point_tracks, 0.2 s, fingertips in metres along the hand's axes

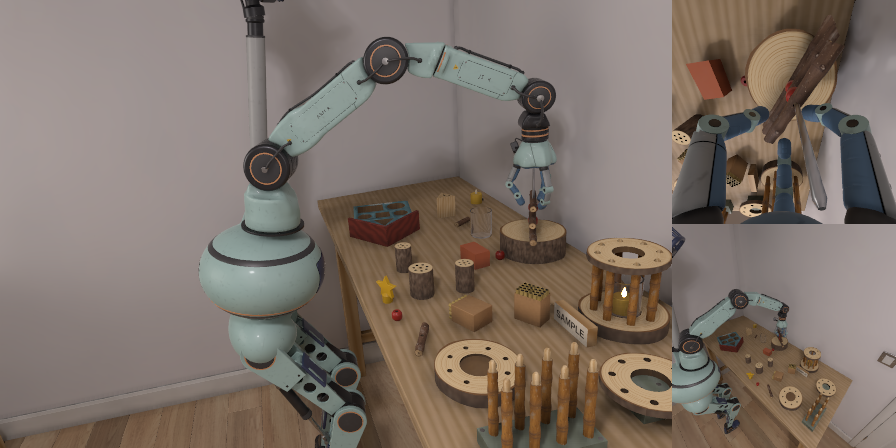R 485 -59 1204, 13 92 36, 93 1 -35, 44, tips 0 -28 146, 27 16 147, -27 16 147. Base. Camera 584, -12 -93 -35
0: (533.7, 151.0, 1.161)
1: (519.0, 199.0, 1.215)
2: (547.2, 198.7, 1.193)
3 thumb: (0.000, -0.028, 0.146)
4 index: (0.027, 0.016, 0.147)
5 middle: (-0.027, 0.016, 0.147)
base: (0.000, 0.000, 0.000)

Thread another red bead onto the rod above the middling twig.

0: (533.8, 147.3, 1.158)
1: (520.0, 195.5, 1.211)
2: (546.3, 195.2, 1.190)
4 index: (0.024, 0.014, 0.146)
5 middle: (-0.024, 0.014, 0.146)
